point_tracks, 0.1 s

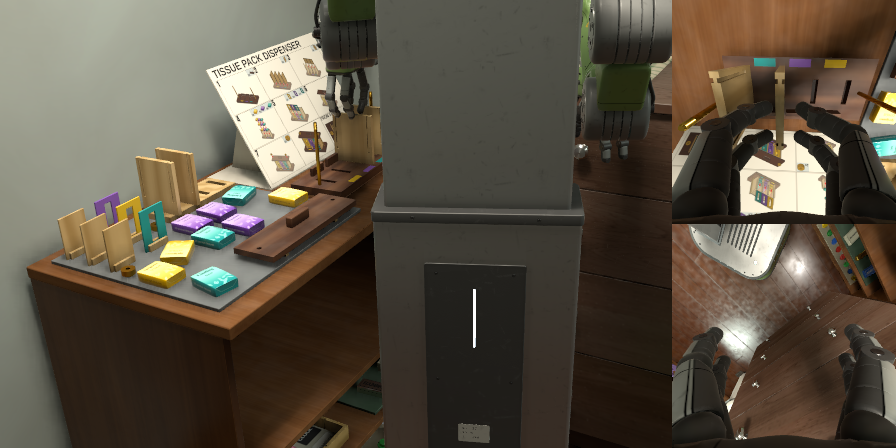R 485 -155 1549, 6 91 40, -32 -36 87, 126, tips 18 -74 147, 18 74 147, -18 74 147, -18 -74 147. L 29 -261 1853, 7 91 41, -51 39 -77, 24, tips 18 20 147, 18 -20 147, -18 -20 147, -18 20 147. Base. Camera 672, -7 -91 -41
0: (593.6, 79.8, 1.501)
1: (613.2, 152.8, 1.485)
2: (567.6, 131.5, 1.613)
3: (0.018, -0.074, 0.147)
4: (0.018, 0.074, 0.147)
5: (-0.018, 0.074, 0.147)
6: (-0.018, -0.074, 0.147)
10: (344.2, 56.4, 1.803)
11: (343.0, 111.3, 1.836)
12: (352.5, 105.8, 1.870)
13: (0.018, 0.020, 0.147)
14: (0.018, -0.020, 0.147)
15: (-0.018, -0.020, 0.147)
16: (-0.018, 0.020, 0.147)
base: (0.000, 0.000, 0.000)

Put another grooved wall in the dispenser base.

0: (593.7, 79.8, 1.500)
1: (613.3, 152.8, 1.485)
2: (567.6, 131.5, 1.613)
10: (330.2, 50.0, 1.784)
11: (329.1, 105.7, 1.816)
12: (339.1, 100.2, 1.850)
15: (-0.018, -0.021, 0.147)
